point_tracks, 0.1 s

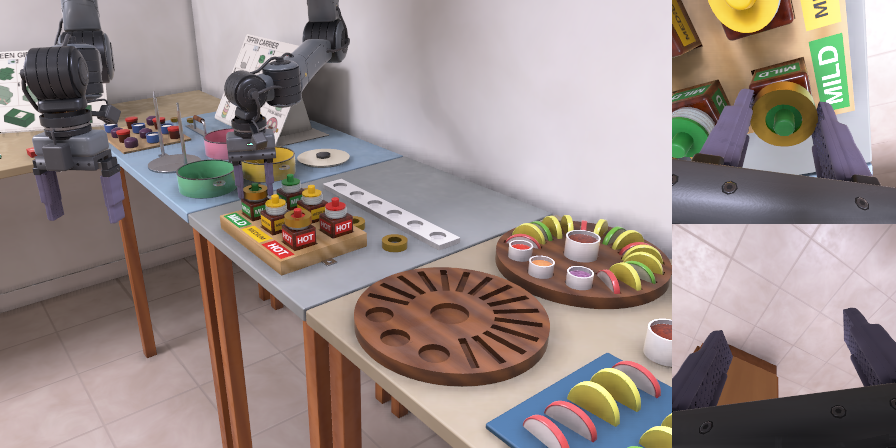R -382 -19 970, 4 93 37, 98 4 -22, 94. L -168 -71 1330, 3 91 42, -99 9 -12, 50. Base. Camera 573, -3 -91 -42
0: (68.4, 133.5, 0.925)
1: (51.3, 209.4, 0.982)
2: (118.0, 212.1, 0.957)
10: (249.2, 133.3, 1.280)
11: (237.6, 190.3, 1.326)
12: (271.1, 187.4, 1.335)
base: (0.000, 0.000, 0.000)

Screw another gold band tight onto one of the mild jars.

0: (68.6, 133.5, 0.925)
1: (51.5, 209.4, 0.982)
2: (118.1, 212.1, 0.958)
10: (248.9, 133.6, 1.281)
11: (241.2, 188.0, 1.340)
12: (267.4, 190.3, 1.323)
